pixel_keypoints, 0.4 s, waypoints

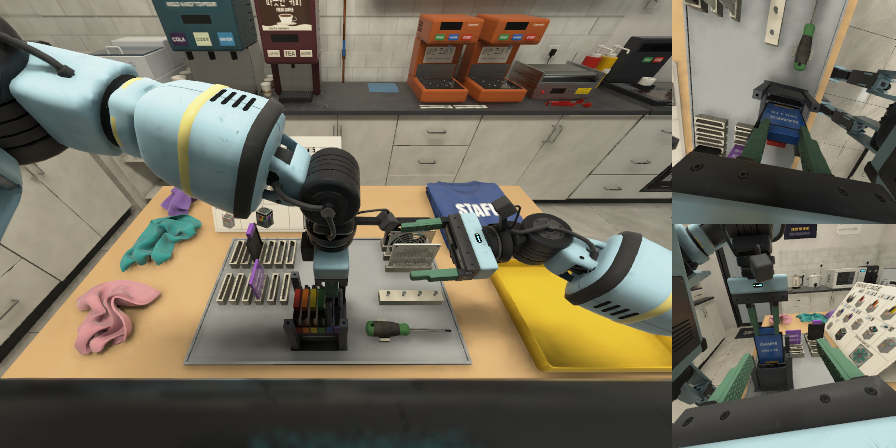R 140 48 430, -99 10 14, -1 -83 56, 88. L -8 101 426, -1 69 72, 0 72 -69, 39. Base. Head 0 46. Camera 587, 0 -69 -72

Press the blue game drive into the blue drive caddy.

R644529500 L495521517495603521495566506 E501500
